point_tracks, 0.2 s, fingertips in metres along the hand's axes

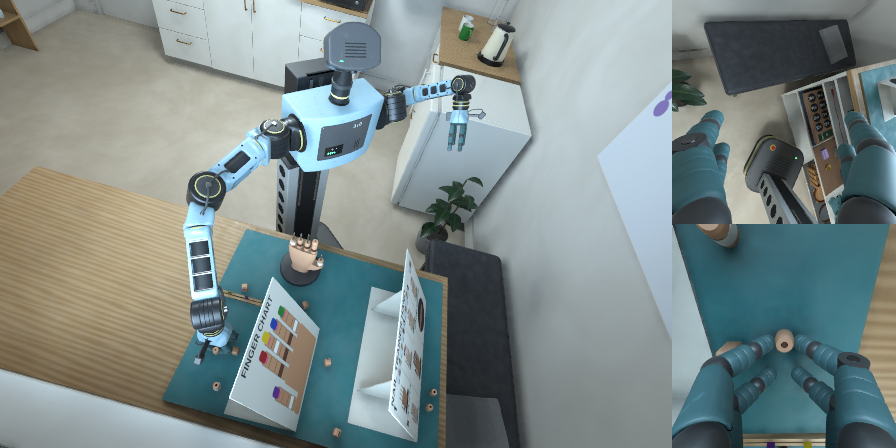R -334 340 973, -15 60 79, -96 -27 2, 16, tips 19 -15 131, 19 16 131, -19 15 131, -19 -16 131. L 474 -311 1342, 3 92 39, -40 37 -84, 112, tips 19 66 131, 19 -66 131, -19 -66 131, -19 66 131. Base. Camera 1051, 15 -60 -79
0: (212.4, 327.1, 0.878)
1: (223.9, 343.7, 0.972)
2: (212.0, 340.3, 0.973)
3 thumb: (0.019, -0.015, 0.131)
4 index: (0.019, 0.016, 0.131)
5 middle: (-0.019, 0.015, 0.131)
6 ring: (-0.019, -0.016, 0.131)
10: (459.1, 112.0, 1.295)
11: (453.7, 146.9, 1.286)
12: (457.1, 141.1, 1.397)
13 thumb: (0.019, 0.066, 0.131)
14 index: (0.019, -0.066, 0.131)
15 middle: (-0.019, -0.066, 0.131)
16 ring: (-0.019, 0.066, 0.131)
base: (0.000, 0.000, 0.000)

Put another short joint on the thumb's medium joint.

0: (212.3, 327.2, 0.878)
1: (221.4, 343.1, 0.973)
2: (214.4, 341.1, 0.973)
4 index: (0.019, 0.015, 0.131)
5 middle: (-0.019, 0.012, 0.131)
6 ring: (-0.019, -0.013, 0.131)
base: (0.000, 0.000, 0.001)
